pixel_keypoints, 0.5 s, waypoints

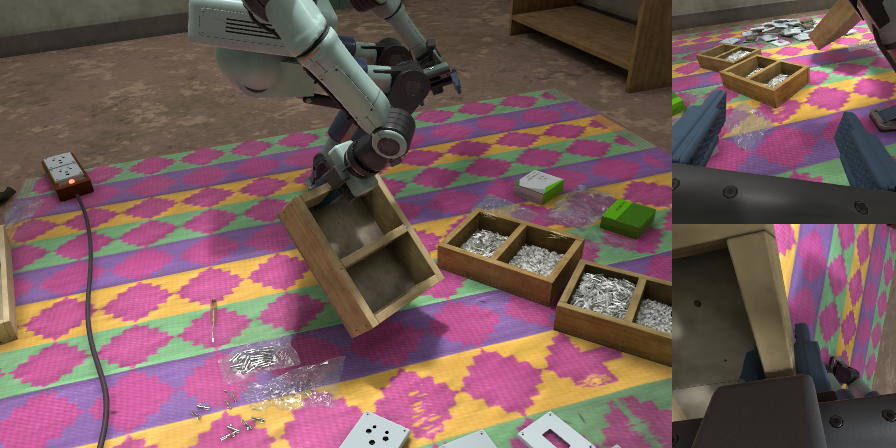R -27 -54 1154, -55 43 72, -52 -84 11, 20. L 285 -360 1658, 3 64 -76, -94 27 20, 94. Camera 829, -8 -85 -53

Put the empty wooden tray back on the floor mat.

R555457564549535545541521557 L595275500
